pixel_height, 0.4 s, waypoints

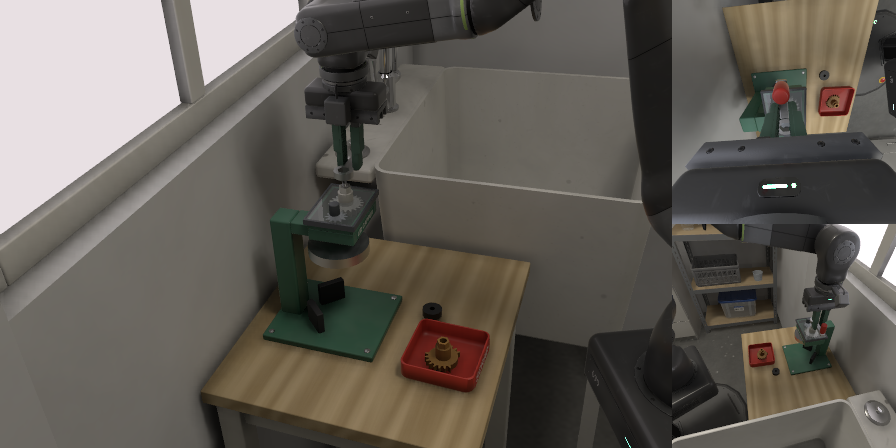R -12 499 986, 0 100 0, 93 0 -36, 13. Camera 761, -4 53 85, 100 7 0

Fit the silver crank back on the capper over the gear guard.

R349168246500500500488
